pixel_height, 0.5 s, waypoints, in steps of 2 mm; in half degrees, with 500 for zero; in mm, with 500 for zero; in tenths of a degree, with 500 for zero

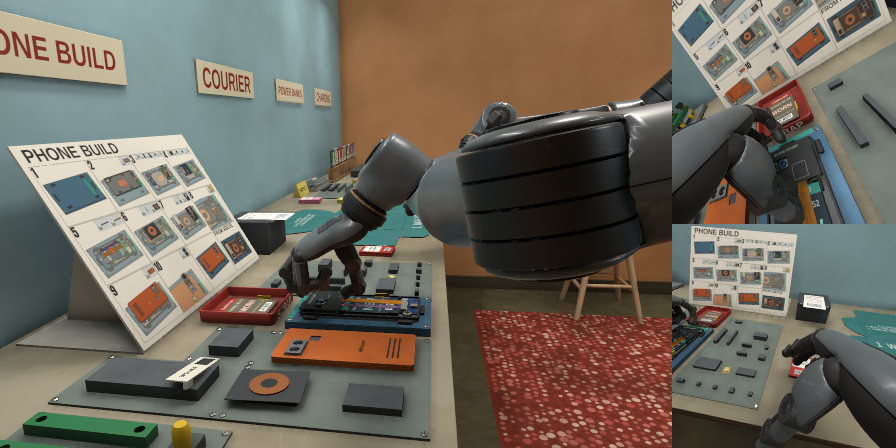R 198 173 941, -18 85 -50, -94 0 33, 96, tips 17 -13 122, 29 106 123, 6 107 125, -18 107 121. L -27 255 667, 0 100 6, 100 0 -1, 32, tips 17 -13 109, 27 -80 111, 6 -44 75, -13 -40 67. Base. Camera 1083, -1 21 98, 100 3 0

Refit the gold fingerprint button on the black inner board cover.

R437205455502500500500t500500500i500500500m500500500r500500500 L322291418500500500501t500500500i500501500m500500500r500500500 B500500501
